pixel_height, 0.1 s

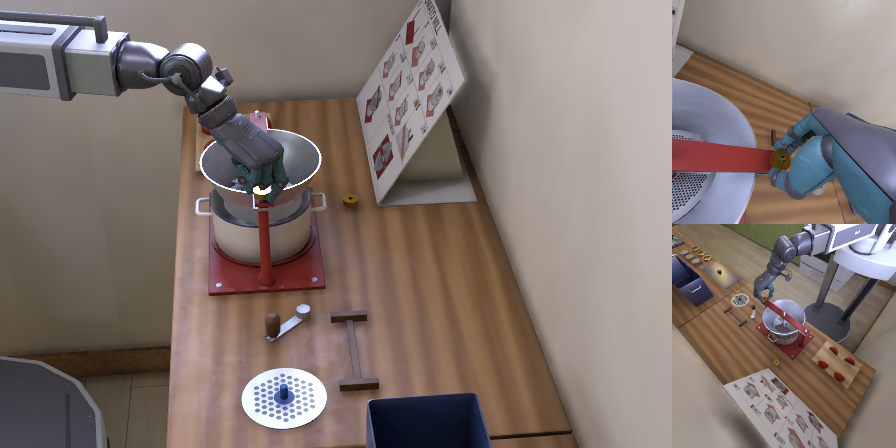R -122 944 1425, 0 100 1, 92 0 -40, 24, tips 14 28 122, 25 66 123, 6 68 124, -8 30 72, -17 31 62. Base. Camera 1142, 0 58 81, 100 0 0

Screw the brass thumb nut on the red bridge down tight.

R261188197499503500501t501500500i499500500m500500499r500500500l500500501 B500500500
